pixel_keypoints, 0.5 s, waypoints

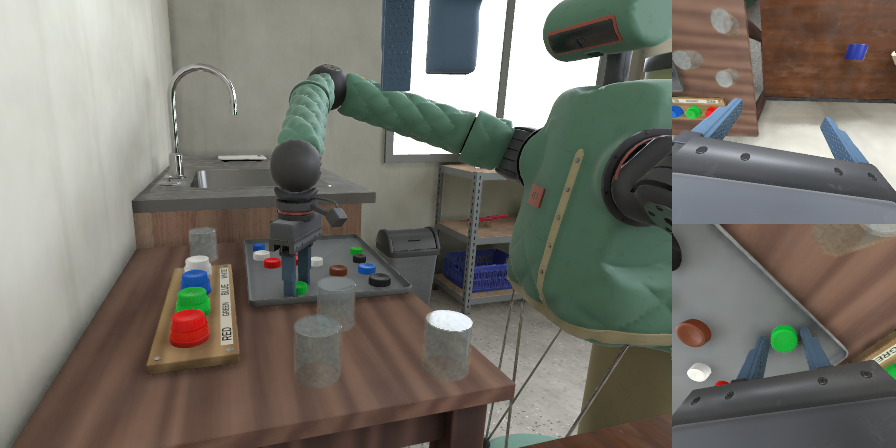R -69 106 743, -1 97 24, -37 22 -90, 45. L 47 -93 242, -1 97 24, 6 24 -97, 110. Camera 301, 1 -97 -24

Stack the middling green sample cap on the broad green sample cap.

R459483497466574488454589506 L592062499616230500557276500
